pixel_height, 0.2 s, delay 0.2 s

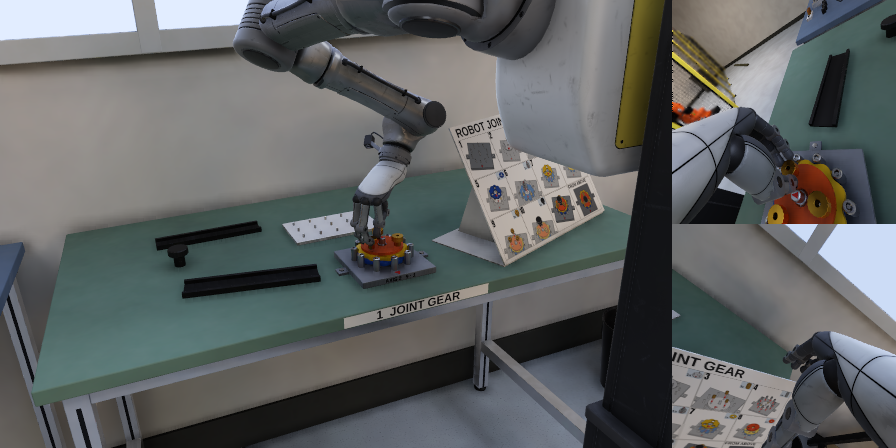R 502 161 1271, 0 100 0, -35 0 94, 104, tips 9 -10 133, 25 112 135, 7 113 135, -11 113 131. L 50 437 1029, 0 100 0, 59 0 81, 20, tips 16 -34 134, 25 -70 135, 7 -69 136, -11 -46 60. Base. Camera 514, -2 37 93, 100 5 0

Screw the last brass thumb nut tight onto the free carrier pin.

R564067353500500500500t500500500i500500500r500500500 L370232080501405499504t500502500i500498500m500498500r500501501 B500500500
